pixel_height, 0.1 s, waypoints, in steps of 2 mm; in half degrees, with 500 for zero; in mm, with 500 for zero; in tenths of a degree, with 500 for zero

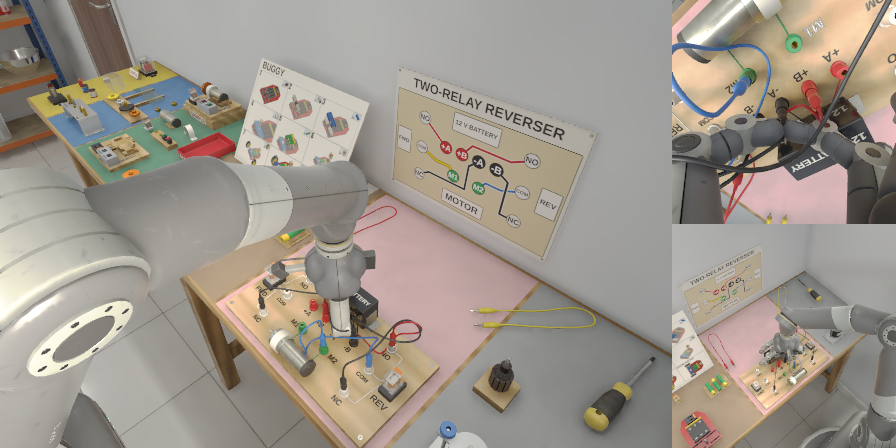R -18 642 483, 1 100 1, -9 -1 100, 0, tips 0 -13 155, 30 107 170, 0 9 158, -30 107 170. Base. Camera 1553, -2 66 75, 100 3 0

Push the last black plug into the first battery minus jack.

R338317450499504501500t500514494i500500500m500476486r500499501 B500500500
